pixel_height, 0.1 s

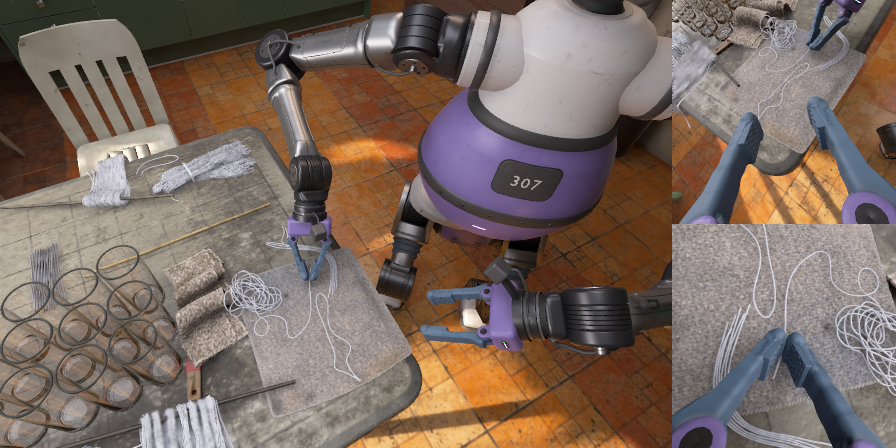R -41 692 393, -1 79 -61, -100 0 1, 0. L 168 549 241, -78 57 25, 31 0 95, 45. Camera 725, 2 80 60, 100 -2 0

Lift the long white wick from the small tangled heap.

R309270046500500500503 L435314176
